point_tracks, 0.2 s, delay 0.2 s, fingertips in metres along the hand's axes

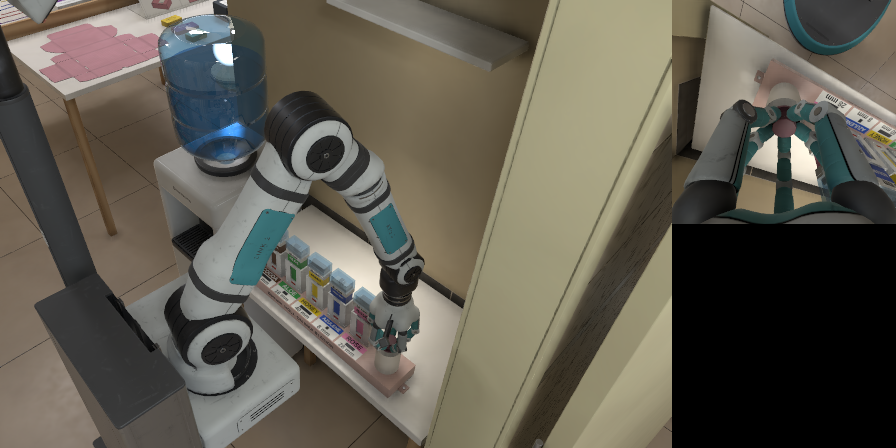R 122 259 1280, -2 74 67, -32 -64 69, 23, tips 0 -20 146, 19 -7 146, 12 16 147, -11 16 146, -19 -6 146. Base. Camera 1185, 3 -74 -68
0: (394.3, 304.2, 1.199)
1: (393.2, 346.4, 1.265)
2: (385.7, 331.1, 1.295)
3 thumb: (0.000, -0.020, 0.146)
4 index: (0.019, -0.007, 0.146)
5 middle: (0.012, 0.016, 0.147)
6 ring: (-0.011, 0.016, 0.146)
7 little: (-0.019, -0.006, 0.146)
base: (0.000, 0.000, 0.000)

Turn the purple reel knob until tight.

0: (394.9, 304.1, 1.199)
1: (386.5, 343.1, 1.271)
2: (392.1, 334.0, 1.289)
3 thumb: (0.000, -0.004, 0.137)
4 index: (-0.002, 0.001, 0.133)
5 middle: (-0.003, -0.003, 0.133)
6 ring: (0.000, -0.001, 0.134)
7 little: (0.003, 0.000, 0.133)
